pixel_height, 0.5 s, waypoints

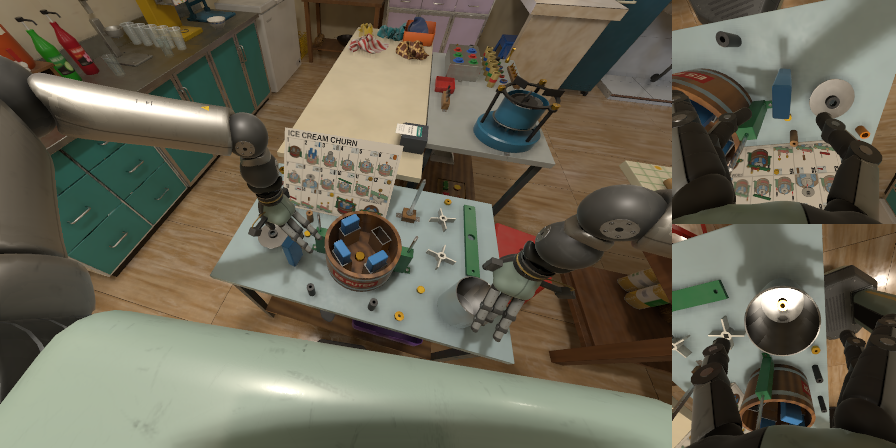R 369 550 170, 0 100 -1, -40 -1 -91, 126, tips 0 -75 145, 23 101 131, 0 73 147, -23 101 130. L -149 552 345, 3 100 -3, -88 4 47, 76, tips 0 48 145, 23 -102 130, 0 -46 146, -23 -102 129. Base. Camera 736, 0 83 56, 100 0 0

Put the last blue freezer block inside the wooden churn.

R485291186t500500500i500502498m500499500r500502498 L287235163500498500485t500491500i500498499m500509500r500500500 B500500500
